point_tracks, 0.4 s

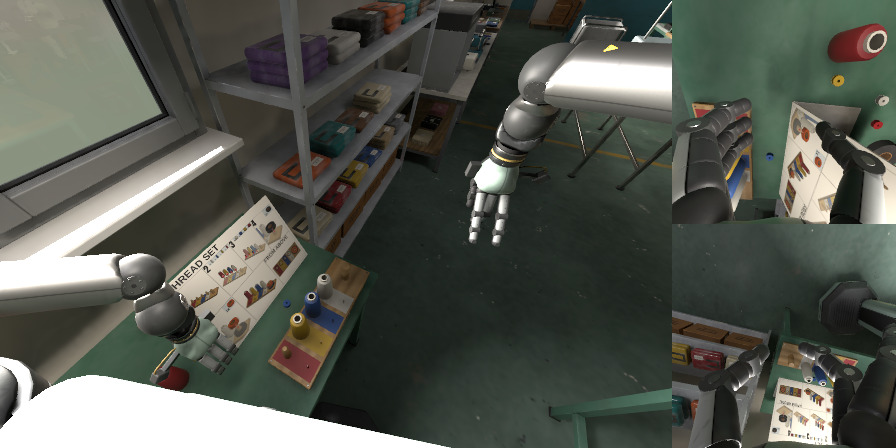R 335 -35 601, 1 64 77, -16 76 -63, 34, tips 0 -27 145, 23 103 129, 0 25 147, -23 102 130. L -308 313 612, 0 67 74, -89 -34 30, 75, tips 0 47 145, 23 -45 147, 0 -45 147, -23 -45 146. Base. Camera 1648, 0 -66 -75
0: (496.9, 168.7, 0.509)
1: (470.5, 201.0, 0.618)
2: (474.7, 216.8, 0.584)
3: (0.000, -0.027, 0.145)
4: (0.023, 0.103, 0.129)
5: (0.000, 0.025, 0.147)
6: (-0.023, 0.102, 0.130)
10: (189.9, 332.6, 0.523)
11: (197.1, 339.8, 0.627)
12: (225.3, 358.6, 0.598)
13: (0.000, 0.047, 0.145)
14: (0.023, -0.045, 0.147)
15: (0.000, -0.045, 0.147)
16: (-0.023, -0.045, 0.146)
base: (0.000, 0.000, 0.000)

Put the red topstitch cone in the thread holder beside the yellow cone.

0: (497.0, 168.8, 0.508)
1: (470.5, 201.0, 0.617)
2: (474.7, 216.9, 0.583)
4: (0.023, 0.103, 0.128)
6: (-0.023, 0.103, 0.129)
10: (152.1, 345.0, 0.515)
11: (165.2, 350.7, 0.617)
12: (192.8, 369.4, 0.590)
15: (0.000, -0.046, 0.147)
